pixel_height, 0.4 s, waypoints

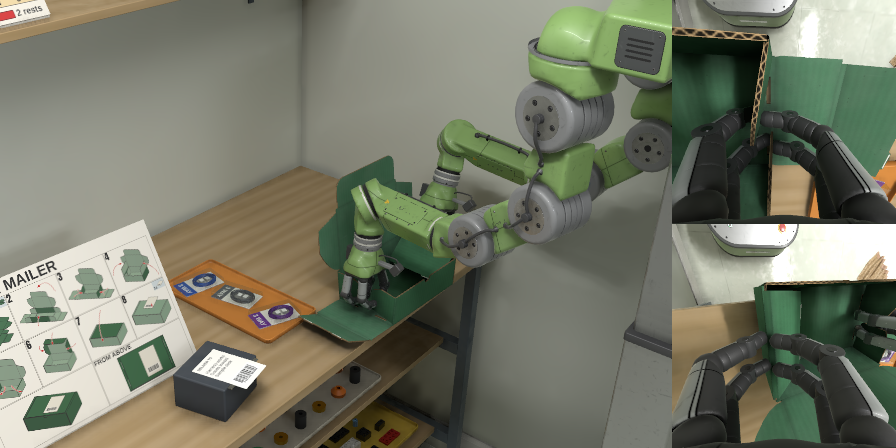R 235 1008 1790, -22 94 -25, -62 -34 -71, 3, tips 18 -25 145, 18 -6 136, -18 -6 137, -18 -23 145. L 83 1070 1619, -4 100 -6, -63 -7 -77, 0, tips 19 -17 130, 18 -33 147, -18 -22 147, -18 -7 133. Base. Camera 1091, 1 47 88, 100 -3 0

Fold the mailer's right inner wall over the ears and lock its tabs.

R426245079497500503528t500479502i500511506m500510506r500505499 L361311011498499502500t500488486i500515500m500517495r500489491 B500500500
